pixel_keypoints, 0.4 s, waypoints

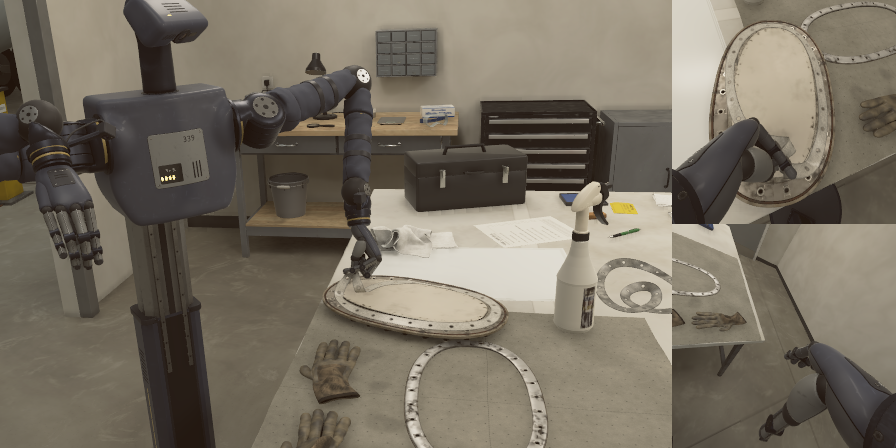R -409 40 1069, 4 95 32, 56 25 -79, 96, tips 15 -12 123, 21 106 124, 4 106 125, -13 107 122, -28 104 102. L 39 135 1618, -52 85 -13, -86 -52 3, 0, tips 7 -60 115, 22 -24 111, 6 -48 64, -10 -43 56, -22 -42 51. Camera 719, -4 -95 -32

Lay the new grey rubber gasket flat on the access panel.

R237428501t500500500 L533517491506578497513584499t511483490i502508493m501503499r500500500l500500500
